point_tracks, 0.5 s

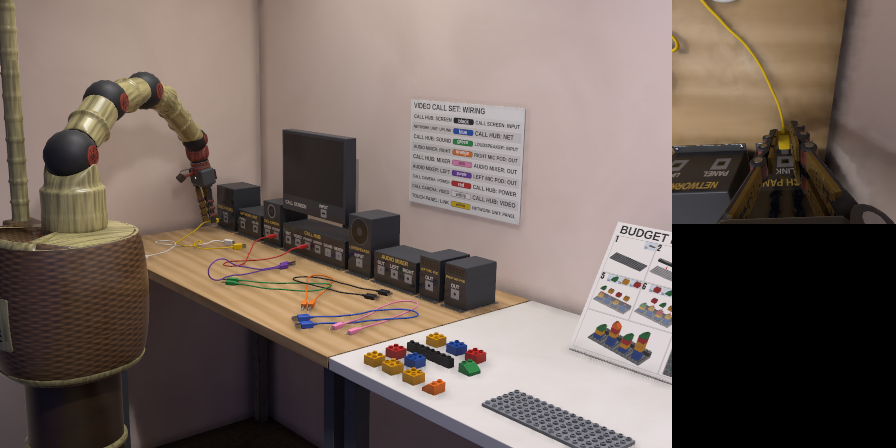R -437 -26 2901, 14 93 33, -62 -18 76, 18. Base. Camera 1451, 0 -98 -21
0: (203.0, 183.0, 2.861)
1: (212.5, 216.6, 2.886)
2: (207.0, 214.8, 2.915)
base: (0.000, 0.000, 0.000)

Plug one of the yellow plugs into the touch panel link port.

0: (203.6, 182.9, 2.862)
1: (211.8, 216.0, 2.895)
2: (208.9, 215.0, 2.910)
